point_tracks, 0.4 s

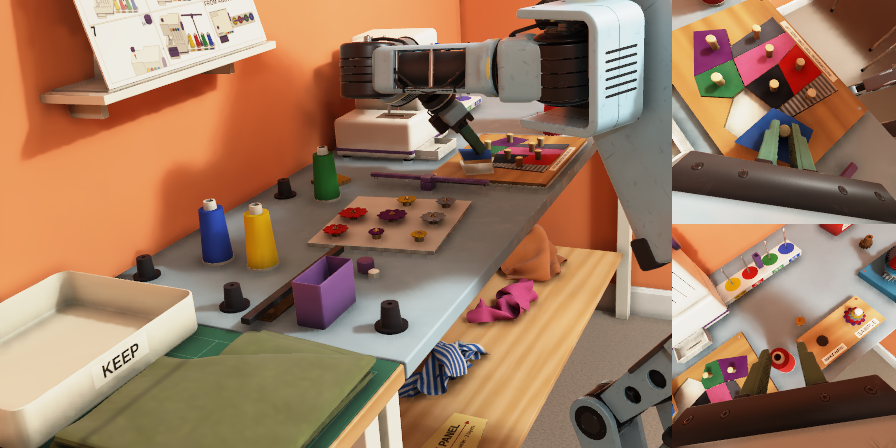R 530 -382 1946, -30 56 77, 81 -27 52, 36. L 298 -165 1761, 64 68 37, 19 32 -93, 14. Base. Camera 551, -10 -93 -35
0: (590.6, 20.1, 1.853)
1: (554.8, 60.9, 1.931)
2: (571.1, 56.7, 1.960)
10: (442.9, 103.3, 1.717)
11: (479.5, 146.8, 1.745)
12: (473.9, 142.9, 1.777)
base: (0.000, 0.000, 0.000)

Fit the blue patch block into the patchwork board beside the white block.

0: (590.6, 20.0, 1.853)
1: (554.8, 60.8, 1.931)
2: (571.0, 56.6, 1.960)
10: (443.2, 107.4, 1.720)
11: (478.6, 149.8, 1.755)
12: (475.3, 147.5, 1.774)
